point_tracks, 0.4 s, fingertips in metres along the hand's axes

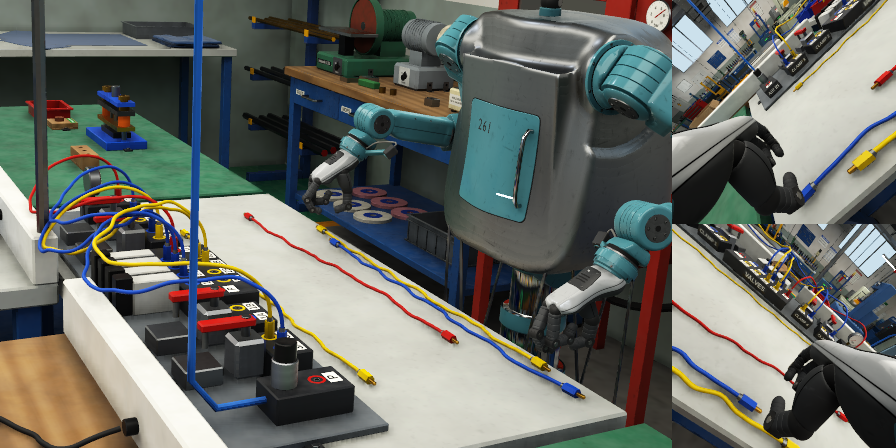R -18 -18 2119, -4 97 25, -91 6 -40, 16, tips 17 25 106, 17 69 107, 7 43 74. L 330 190 1473, -7 95 29, 90 -7 44, 16, tips 17 -25 107, 17 -69 108, 7 -43 74. Base. Camera 633, 6 -96 -28
0: (328.9, 158.0, 2.089)
1: (334.3, 213.7, 2.126)
2: (318.6, 214.7, 2.111)
3 thumb: (0.017, 0.025, 0.106)
4 index: (0.017, 0.069, 0.107)
5 middle: (0.007, 0.043, 0.074)
10: (572.3, 275.9, 1.439)
11: (570.5, 351.6, 1.481)
12: (551.0, 354.5, 1.466)
13 thumb: (0.017, -0.025, 0.107)
14 index: (0.017, -0.069, 0.108)
15 middle: (0.007, -0.043, 0.074)
base: (0.000, 0.000, 0.000)

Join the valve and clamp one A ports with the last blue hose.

0: (335.0, 164.6, 2.105)
1: (339.2, 219.2, 2.146)
2: (324.1, 220.5, 2.130)
4 index: (0.017, 0.068, 0.107)
10: (592.5, 290.0, 1.432)
11: (591.1, 366.2, 1.473)
12: (572.3, 369.7, 1.457)
